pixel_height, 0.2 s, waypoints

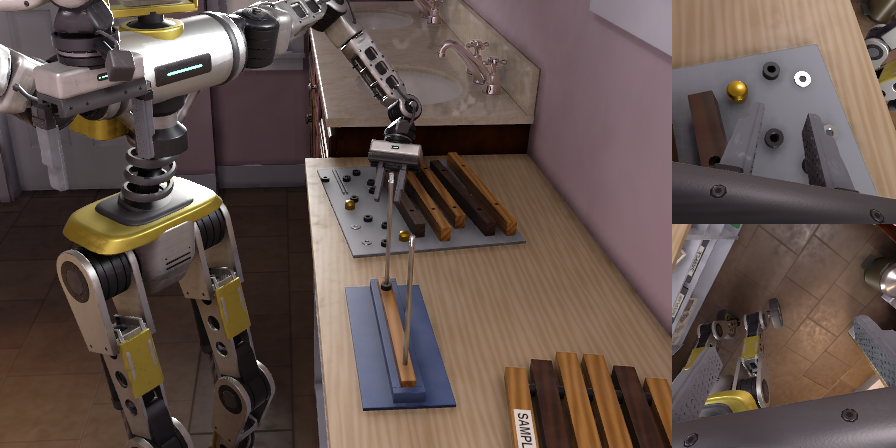R -267 341 820, 0 100 0, -62 0 -78, 110. L 116 696 1492, -20 71 -68, -96 0 28, 33. Base. Camera 778, 0 46 89, 100 -1 0

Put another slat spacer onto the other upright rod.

L386204063 B500500500
